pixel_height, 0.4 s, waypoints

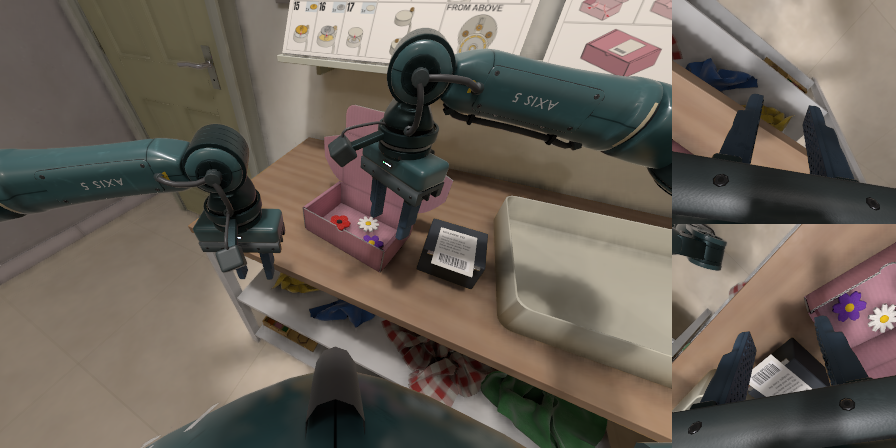R 85 265 295, 0 100 0, -54 0 84, 51. L -136 347 256, -2 100 0, -100 -2 0, 35. Base. Head 0 43. Camera 468, 0 68 73, 100 0 0

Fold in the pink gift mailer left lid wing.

R389219202 L255269121500500500501 B525566420
